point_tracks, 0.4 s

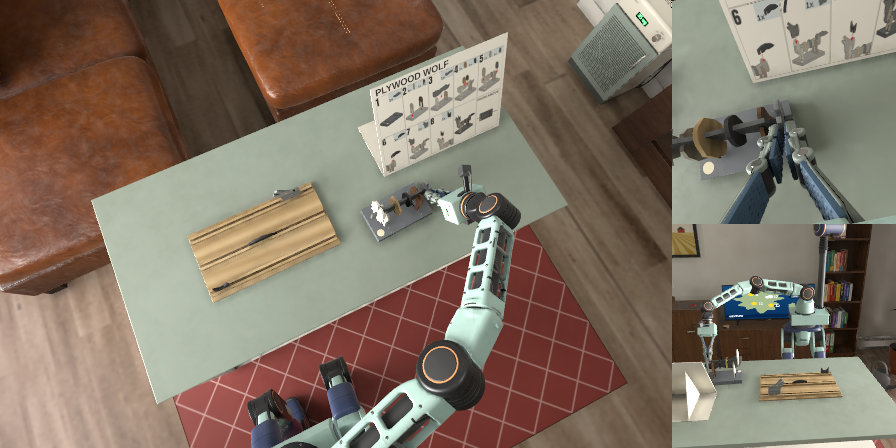R 271 -82 1082, -25 -21 95, 88 -46 12, 5. Base. Camera 1153, 0 -26 -96
0: (456.0, 200.3, 0.969)
1: (428.9, 195.5, 1.081)
2: (436.5, 191.4, 1.084)
base: (0.000, 0.000, 0.000)

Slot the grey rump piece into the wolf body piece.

0: (456.0, 200.2, 0.969)
1: (427.3, 196.3, 1.080)
2: (438.2, 190.5, 1.084)
